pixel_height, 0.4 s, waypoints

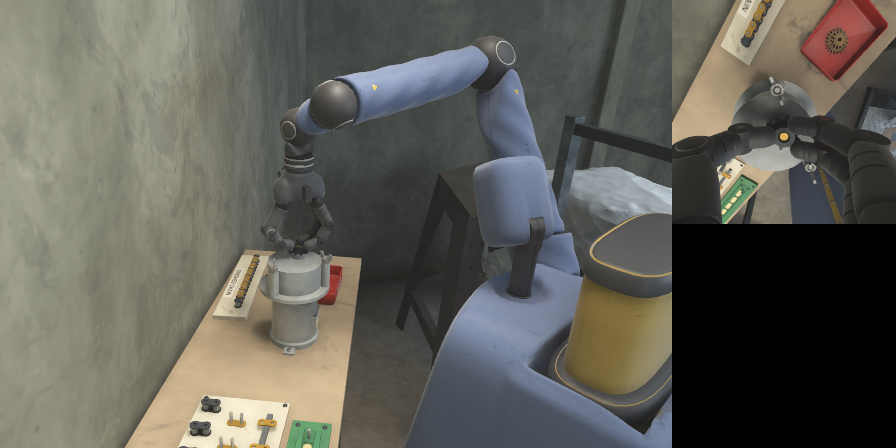R -65 486 1045, 0 100 1, 88 0 47, 14, tips 0 -21 158, 15 13 159, -15 18 159. Base. Camera 695, 1 38 93, 100 -4 0

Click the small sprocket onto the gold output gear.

R297245214500500500487t500524486i500480490m500479490 B500500500
